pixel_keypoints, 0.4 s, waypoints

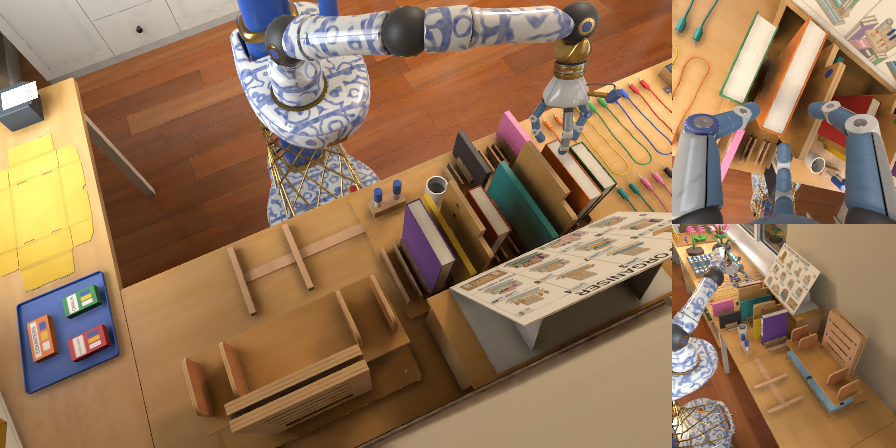R 504 -190 1019, 16 79 59, -94 31 -16, 62, tips 0 -39 147, 34 20 147, -34 19 147. Base. Camera 1129, -9 -42 -90

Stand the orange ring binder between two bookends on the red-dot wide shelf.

R724336536733398533701416533t500500500i500500500m500500500 B500500500
